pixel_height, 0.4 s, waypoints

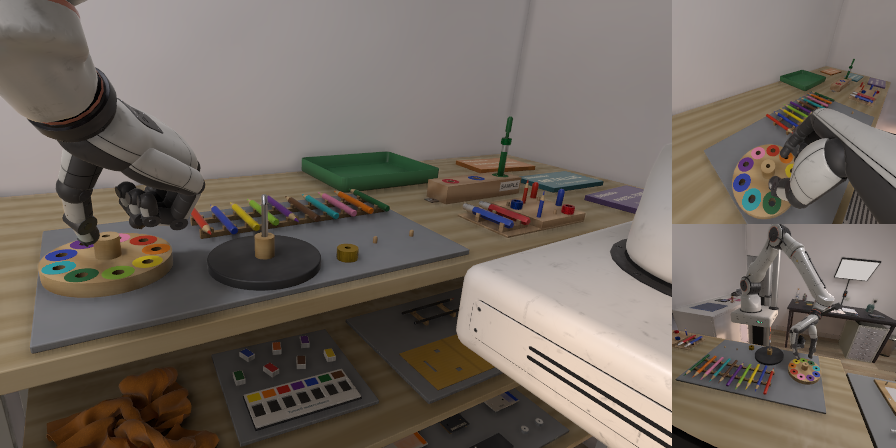R -251 194 496, -40 87 29, 57 -1 82, 22, tips 21 36 176, 22 98 178, 9 62 105, -14 57 94, -31 56 84. Base. Camera 273, 2 35 94, 100 -4 0

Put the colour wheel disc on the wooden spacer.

R106237052499499502499t500500500i500499500m500500500r500500500l501500499 B500500500
